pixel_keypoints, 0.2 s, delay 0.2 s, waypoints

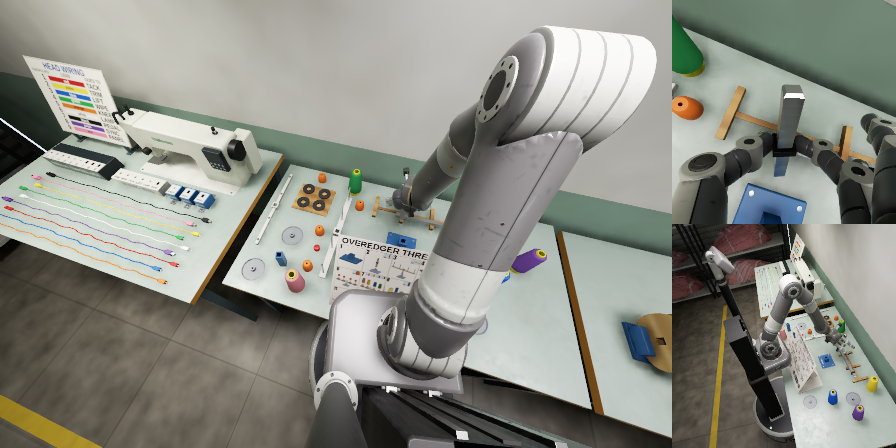R 268 -89 892, 14 -1 99, 99 -7 -14, 19, tips 0 -23 175, 30 95 176, 0 19 177, -30 95 176. Base. Camera 1568, 0 -51 -86

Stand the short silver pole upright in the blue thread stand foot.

R581472488565468485571466492t500524489i500500500m500465482r500500500 B500500500
